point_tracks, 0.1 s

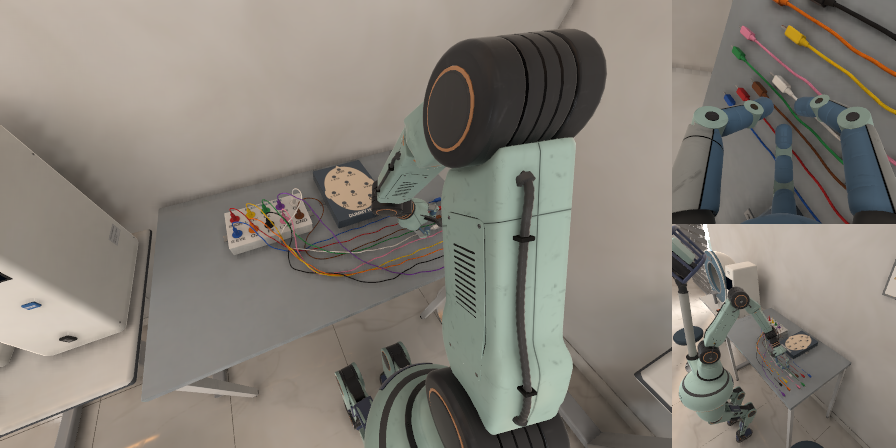R 285 -5 736, 65 23 72, -66 65 39, 24, tips 0 -20 146, 17 10 146, -17 10 147. Base. Head -22 52. Camera 629, 0 -62 -79
0: (409.0, 211.3, 0.649)
1: (430.7, 216.8, 0.728)
2: (419.4, 225.8, 0.745)
3: (0.000, -0.020, 0.146)
4: (0.017, 0.010, 0.146)
5: (-0.017, 0.010, 0.147)
base: (0.000, 0.000, 0.000)
head: (-0.382, 0.908)

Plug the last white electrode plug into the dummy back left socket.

0: (411.5, 211.3, 0.653)
1: (432.7, 216.8, 0.731)
2: (421.5, 225.7, 0.749)
3: (0.000, -0.021, 0.146)
4: (0.017, 0.010, 0.147)
